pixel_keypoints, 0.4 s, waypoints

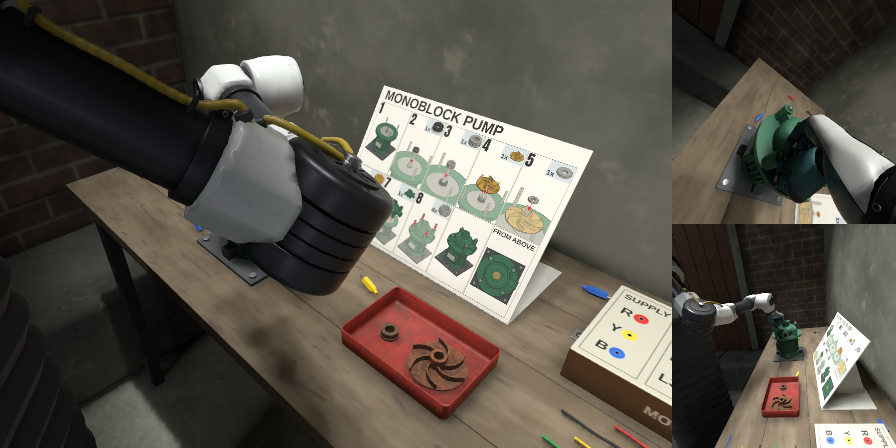R -152 -75 819, 2 77 63, -58 -51 64, 3, tips 18 33 107, 18 59 108, 6 43 74, -10 40 66, -21 39 59. Base. Camera 592, -1 -82 -57

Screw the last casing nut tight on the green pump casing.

R399333499412433503406427497t501508496i502488495m500500495r500500495l501500497 B500500500
